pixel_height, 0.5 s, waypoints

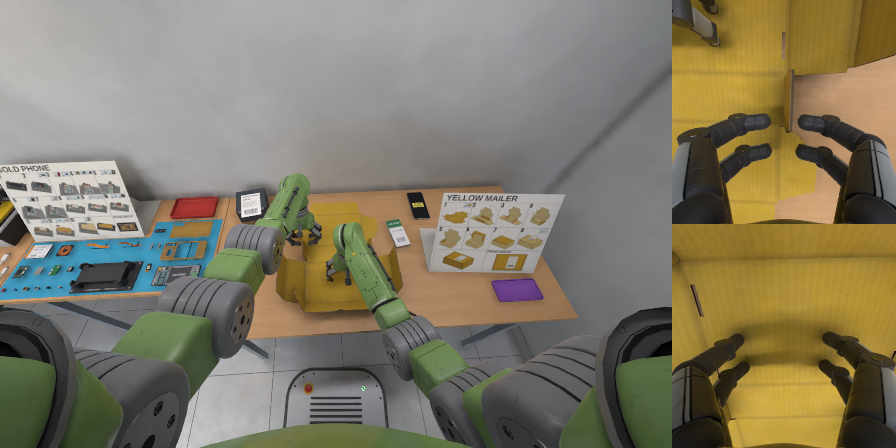R 34 841 371, -1 100 1, -100 -1 -5, 86, tips 19 -52 146, 18 51 146, -18 50 146, -18 -51 146. L -116 811 488, 4 98 -17, -100 3 -5, 26, tips 18 21 130, 18 -21 130, -18 -21 131, -18 21 130. Base. Head 0 55. Camera 858, 0 82 57, 100 0 0

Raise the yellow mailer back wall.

R345276001499500499503t500499500i500502501m500503500r500498501 L304241041500500500492t500495500i500505500m500505500r500495500 B500500500
